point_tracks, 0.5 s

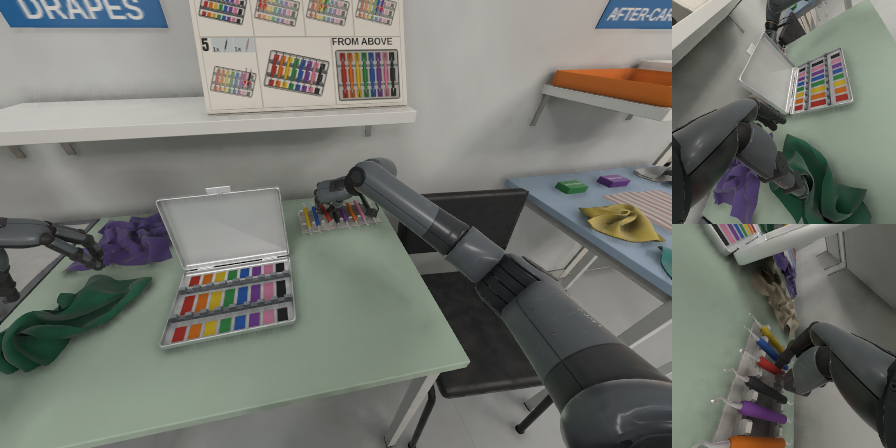R -32 -44 746, -16 39 91, -99 -12 -12, 0, tips 15 36 124, 24 56 125, 6 44 66, -13 41 58. L -484 91 424, 1 79 61, -73 43 -54, 94, tips 17 9 123, 29 -102 125, 6 -102 125, -18 -102 121. Base. Head -8 38. Camera 1244, 0 -79 -62
0: (329.8, 188.1, 0.637)
1: (327.7, 209.0, 0.747)
2: (321.2, 208.2, 0.745)
3: (0.015, 0.036, 0.124)
4: (0.024, 0.056, 0.125)
5: (0.006, 0.044, 0.066)
6: (-0.013, 0.041, 0.058)
10: (-5.0, 220.0, 0.351)
11: (6.8, 294.7, 0.393)
12: (96.0, 258.8, 0.455)
13: (0.017, 0.009, 0.123)
14: (0.029, -0.102, 0.125)
15: (0.006, -0.102, 0.125)
16: (-0.018, -0.102, 0.121)
base: (0.000, 0.000, 0.000)
head: (-0.140, 0.665)

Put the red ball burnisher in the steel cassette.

0: (329.6, 183.2, 0.624)
1: (327.5, 205.3, 0.734)
2: (320.9, 204.4, 0.732)
3: (0.019, 0.048, 0.120)
4: (0.023, 0.045, 0.121)
5: (0.006, 0.045, 0.064)
10: (-5.1, 220.0, 0.350)
11: (6.8, 294.7, 0.393)
12: (95.9, 258.8, 0.455)
13: (0.017, 0.009, 0.124)
15: (0.006, -0.103, 0.125)
head: (-0.139, 0.663)
